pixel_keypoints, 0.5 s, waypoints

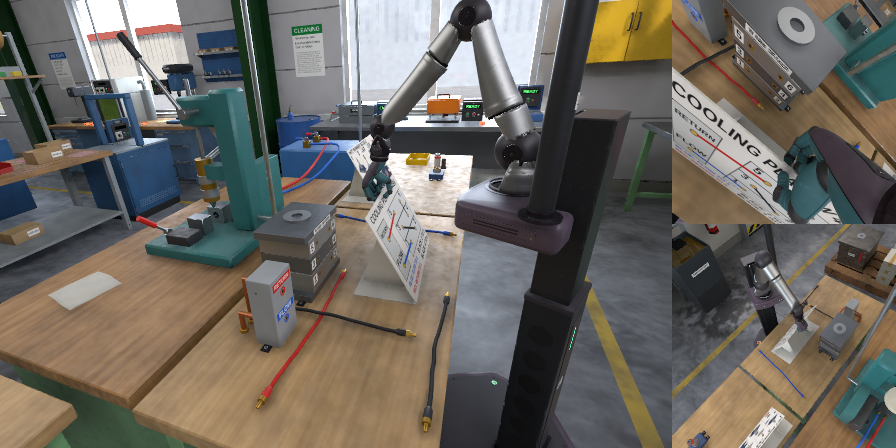R 160 -77 1161, 54 80 24, -80 42 42, 0, tips 18 36 105, 20 50 105, 6 45 73, -10 40 64, -21 39 57. Base. Camera 664, -6 -91 -42

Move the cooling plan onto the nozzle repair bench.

R533414493555458493548462493t503522486i504483489m500501496r500500494l501500497
